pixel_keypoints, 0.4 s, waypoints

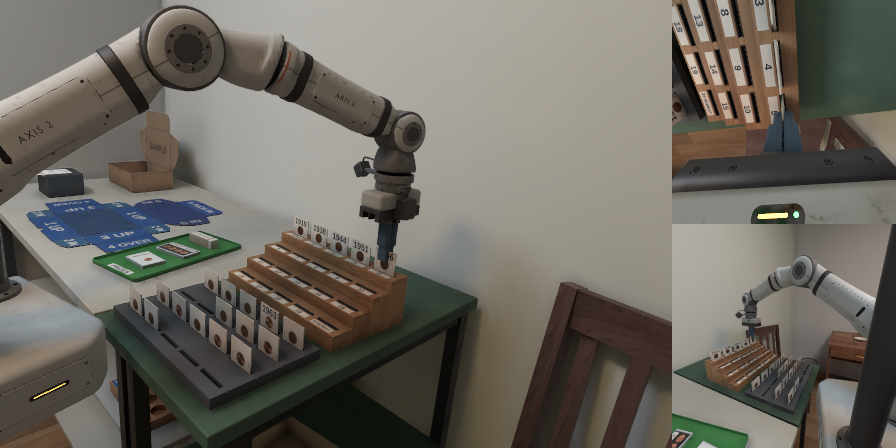R 91 56 856, -8 96 27, 74 -13 66, 0. Base. Camera 1238, 8 -96 -28

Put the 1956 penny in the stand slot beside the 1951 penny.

R555453502545548504550546499 B500500500
